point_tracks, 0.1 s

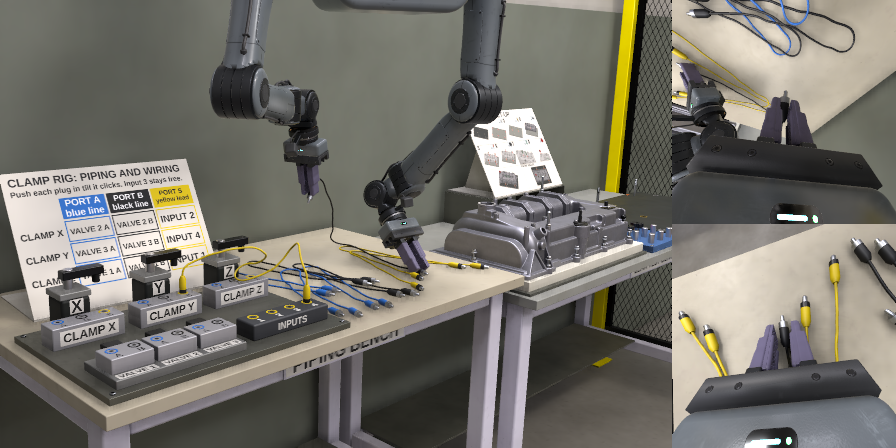R 197 101 1891, 41 82 -39, -80 12 -59, 21. L -62 -84 1891, 9 90 43, -88 -13 45, 12. Base. Camera 537, 2 -97 -22
0: (395.5, 223.9, 1.938)
1: (423.9, 264.1, 1.903)
2: (411.2, 266.7, 1.879)
10: (303.8, 140.2, 1.840)
11: (303.1, 186.9, 1.899)
12: (314.9, 188.4, 1.884)
base: (0.000, 0.000, 0.000)

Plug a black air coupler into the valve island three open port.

0: (395.6, 223.8, 1.938)
1: (420.8, 264.7, 1.897)
2: (414.6, 266.0, 1.885)
10: (303.8, 140.2, 1.840)
11: (305.4, 187.2, 1.896)
12: (312.7, 188.1, 1.887)
